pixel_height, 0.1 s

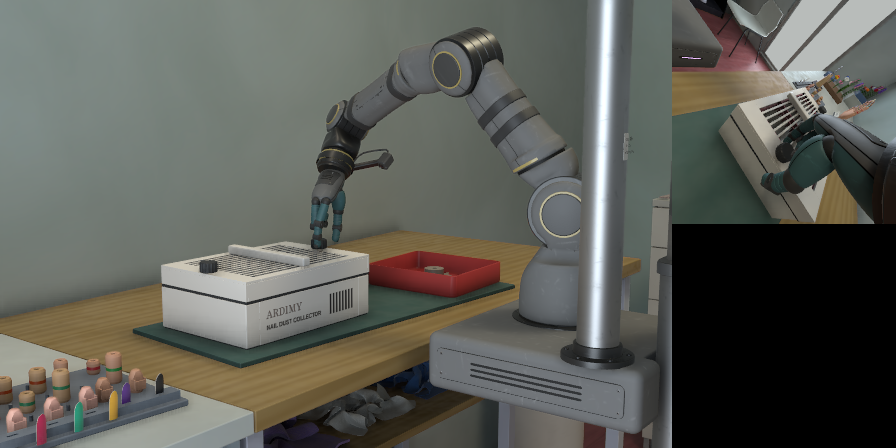R -15 263 1526, 0 100 0, -45 0 -89, 31, tips 12 12 104, 11 75 105, 6 37 62. Base. Camera 385, 0 15 99, 100 1 0

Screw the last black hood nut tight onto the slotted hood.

R324237123500500500497t500500500i501493500m500500500 B500500500
